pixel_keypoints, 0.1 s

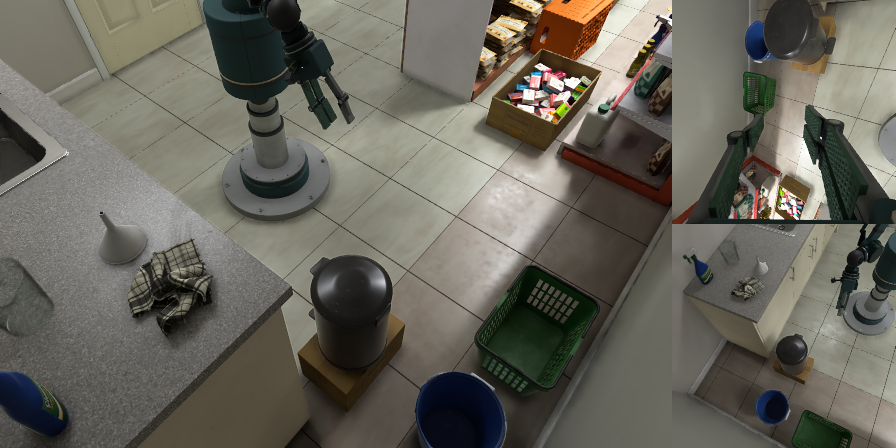R 4 -305 1353, 44 73 53, -71 -7 70, 70. Camera 1837, -3 -61 -79

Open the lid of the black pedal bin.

R469308500503359491480366498
